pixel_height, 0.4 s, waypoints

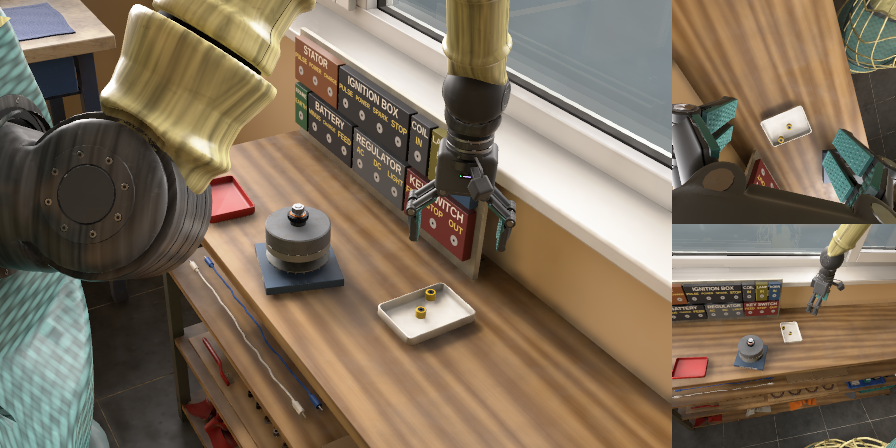R 194 670 992, 0 100 0, -98 0 17, 112. Base. Camera 898, 1 55 84, 100 -2 0

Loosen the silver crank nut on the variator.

R457237228500500500500 B512501587
